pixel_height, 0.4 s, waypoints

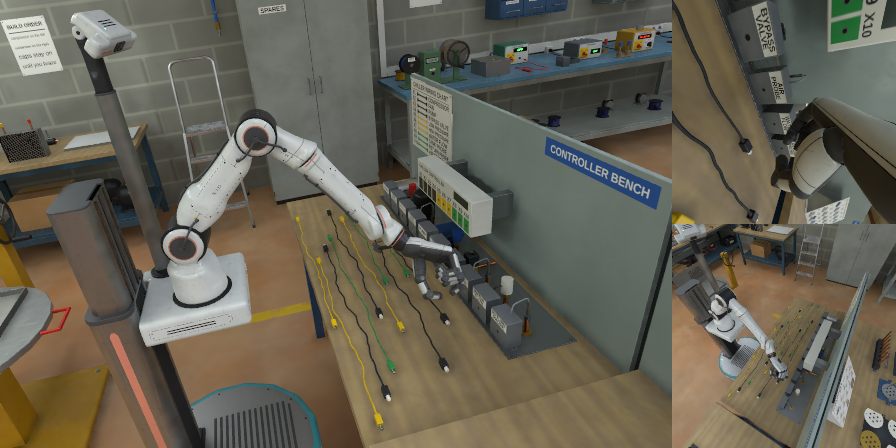R 224 822 1037, 22 73 -65, 95 -1 31, 10, tips 24 44 155, 25 89 157, 9 62 105, -14 57 94, -30 56 85. Base. Camera 912, -5 47 88, 99 11 0

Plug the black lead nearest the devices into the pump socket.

R445320005483510495501t500500500i500500500m500500500r500500500l500500500 B500500500
